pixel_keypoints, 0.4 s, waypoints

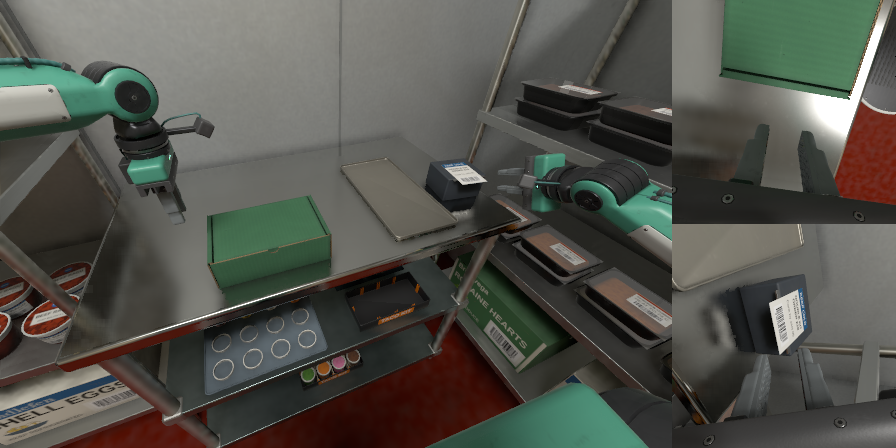R 401 -104 642, -21 -21 96, -11 -97 -23, 26. L -298 -23 508, 0 77 64, 35 60 -72, 28. Base. Head -18 40. Camera 466, 0 -76 -65

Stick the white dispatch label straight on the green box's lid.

R680471657642453619646429602 L314391500341491500343470500 B500500500
